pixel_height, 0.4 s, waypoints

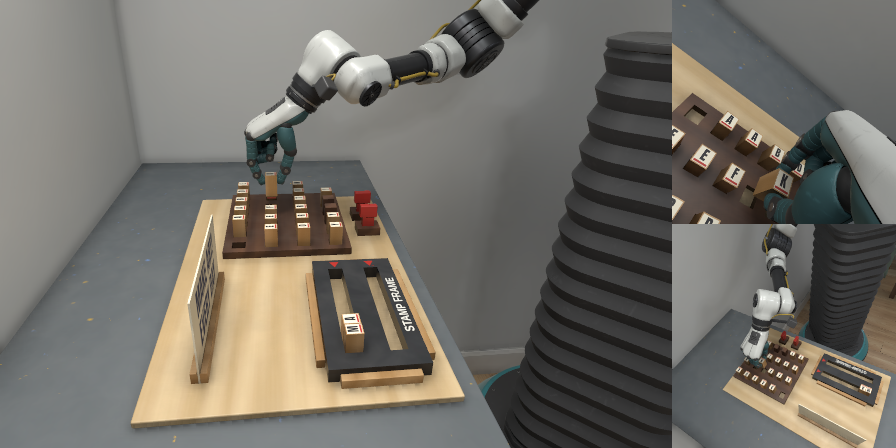R -107 292 760, 0 100 0, -99 0 -13, 7, tips 15 31 124, 16 61 125, 6 44 67, -10 40 60, -21 40 54. Base. Camera 387, 1 45 89, 100 -3 0

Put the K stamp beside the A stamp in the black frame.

R280183107500500500493t501511497i502490497m500500497r500501497l500501497 B500500500
